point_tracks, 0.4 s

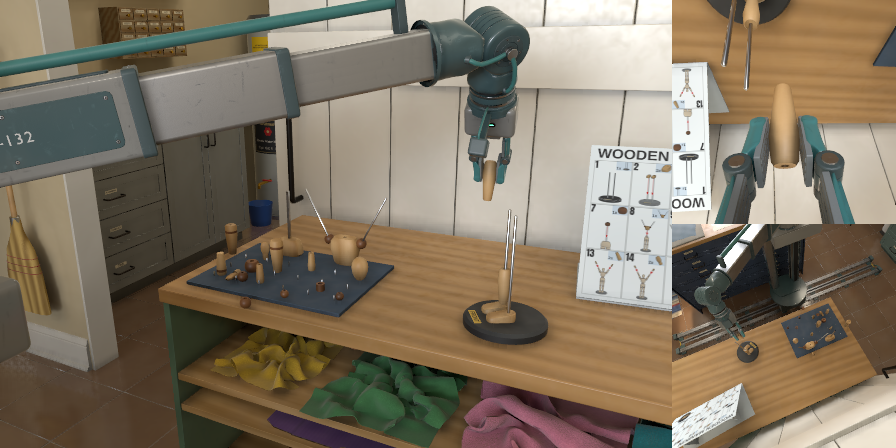R 245 -84 940, 16 70 70, -93 -12 34, 21. Base. Camera 474, -2 -95 -30
0: (490.7, 107.1, 0.856)
1: (502.2, 171.2, 0.933)
2: (475.8, 168.8, 0.947)
base: (0.000, 0.000, 0.000)

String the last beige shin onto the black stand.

0: (530.2, 111.5, 0.820)
1: (525.7, 173.0, 0.909)
2: (512.2, 172.6, 0.912)
